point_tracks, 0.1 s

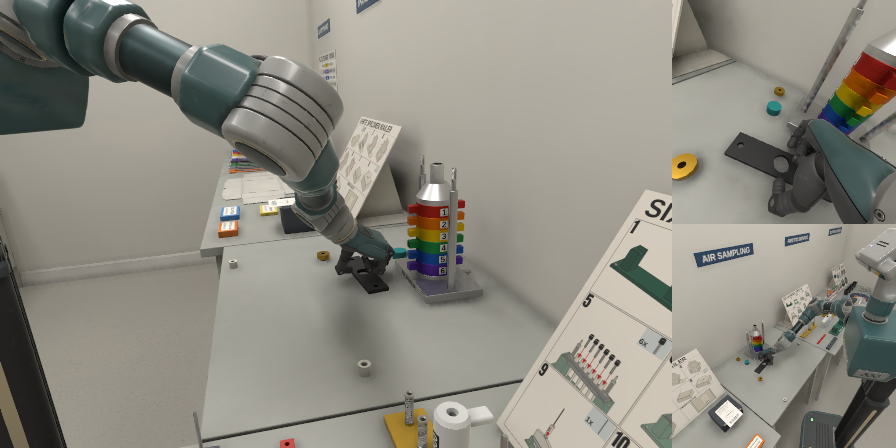R 57 98 912, -4 80 60, 96 -14 25, 31, tips 16 15 107, 16 78 108, 6 44 74, -10 40 66, -22 39 60. Base. Camera 388, -5 -95 -31
0: (367.3, 224.5, 0.839)
1: (350.7, 272.3, 0.905)
2: (373.6, 268.3, 0.918)
3: (0.016, 0.015, 0.107)
4: (0.016, 0.078, 0.108)
5: (0.006, 0.044, 0.074)
6: (-0.010, 0.040, 0.066)
7: (-0.022, 0.039, 0.060)
base: (0.000, 0.000, 0.000)

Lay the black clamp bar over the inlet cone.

0: (367.7, 229.6, 0.843)
1: (351.2, 276.9, 0.909)
2: (374.0, 272.8, 0.922)
4: (0.016, 0.079, 0.108)
6: (-0.010, 0.041, 0.066)
7: (-0.021, 0.039, 0.060)
